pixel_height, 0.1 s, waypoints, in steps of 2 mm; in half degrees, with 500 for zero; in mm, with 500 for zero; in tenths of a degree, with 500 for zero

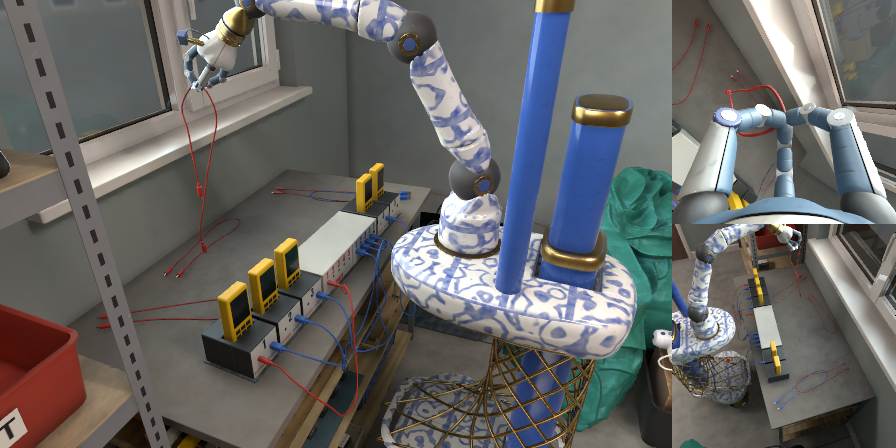R -331 213 1104, -66 71 26, -2 -35 94, 0, tips 0 -6 132, 7 5 135, -5 4 131. Base. Camera 1501, -2 47 88, 100 4 0

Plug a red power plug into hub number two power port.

R193102623496501493519t500518483i474484469m522487477 B500499500
